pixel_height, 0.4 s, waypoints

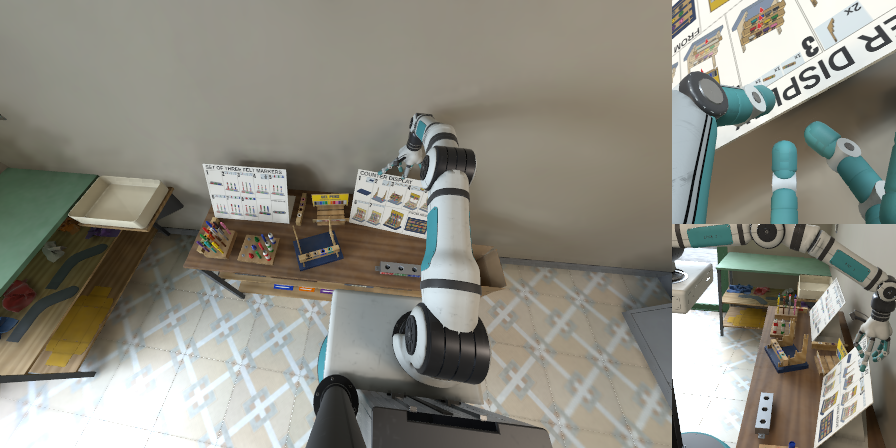R 314 784 743, 0 100 -1, 21 1 98, 29, tips 0 -23 146, 109 -35 133, 13 18 146, -13 18 146, -112 -36 130. Base. Camera 1084, 0 86 51, 100 0 0

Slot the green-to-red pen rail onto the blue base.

R401172282502502500501t500500500i502499498m500500500r500500500l499500498 B500500500
